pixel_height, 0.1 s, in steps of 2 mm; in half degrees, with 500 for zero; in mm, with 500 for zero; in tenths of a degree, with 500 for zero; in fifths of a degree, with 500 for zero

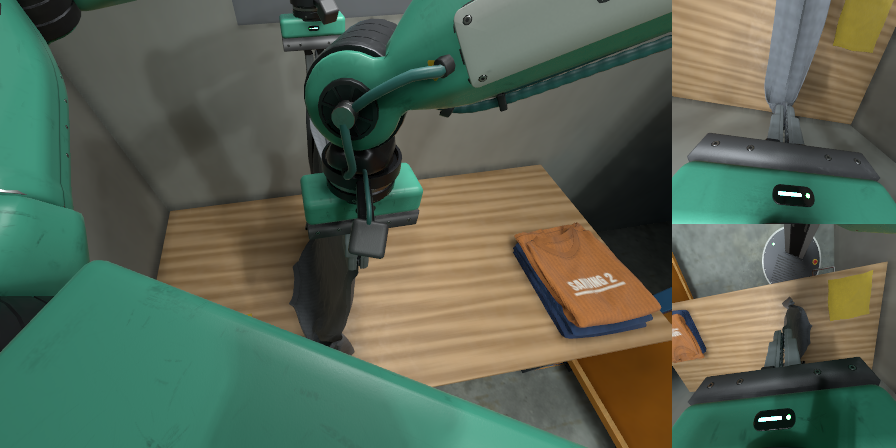R 26 323 178, 3 99 -13, -99 0 -17, 3. L -40 326 573, 1 99 -13, -99 -1 -17, 4. Base. Head 20 54. Camera 1723, 0 82 58, 100 0 0

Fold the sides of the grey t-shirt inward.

R379263687502500500503 L331096685502500500496 B500500500
